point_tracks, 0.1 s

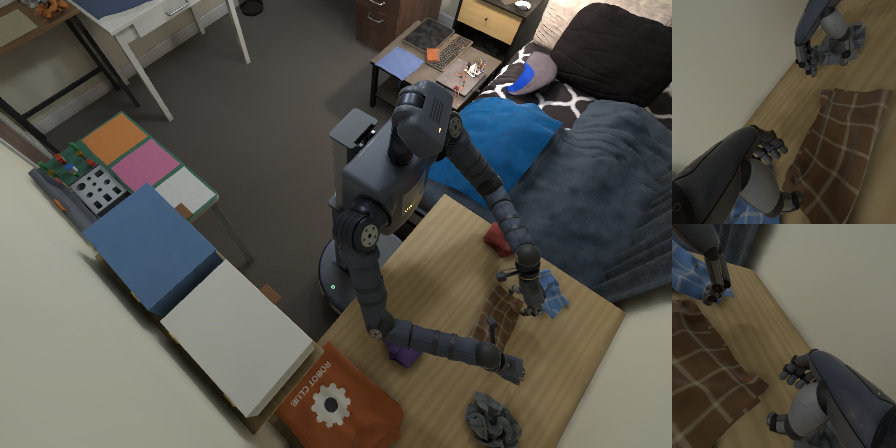R 536 459 1157, 5 45 89, 97 18 -15, 48, tips 15 15 124, 21 78 125, 4 79 125, -13 79 122, -27 82 109. L 636 274 1245, 3 43 90, -42 -81 40, 55, tips 15 -12 124, 21 -82 125, 4 -82 125, -12 -83 122, -28 -86 109. Base. Camera 1310, -3 -44 -90
0: (514.6, 360.4, 1.050)
1: (489.1, 361.6, 1.162)
2: (511.0, 366.6, 1.152)
3: (0.015, 0.015, 0.124)
4: (0.021, 0.078, 0.125)
5: (0.004, 0.079, 0.125)
6: (-0.013, 0.079, 0.122)
7: (-0.027, 0.082, 0.109)
10: (532.9, 292.7, 1.137)
11: (510.1, 291.8, 1.260)
12: (523.6, 311.2, 1.230)
13: (0.015, -0.012, 0.124)
14: (0.021, -0.082, 0.125)
15: (0.004, -0.082, 0.125)
16: (-0.012, -0.083, 0.122)
17: (-0.028, -0.086, 0.109)
base: (0.000, 0.000, 0.000)

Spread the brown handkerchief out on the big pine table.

0: (515.0, 361.9, 1.036)
1: (489.7, 362.9, 1.149)
2: (512.6, 368.4, 1.136)
3: (0.015, 0.014, 0.124)
4: (0.021, 0.079, 0.125)
6: (-0.013, 0.080, 0.122)
10: (535.2, 291.2, 1.127)
11: (512.4, 289.3, 1.253)
12: (525.6, 312.1, 1.217)
13: (0.015, -0.007, 0.124)
14: (0.021, -0.087, 0.125)
15: (0.004, -0.087, 0.125)
16: (-0.012, -0.087, 0.122)
17: (-0.028, -0.088, 0.109)
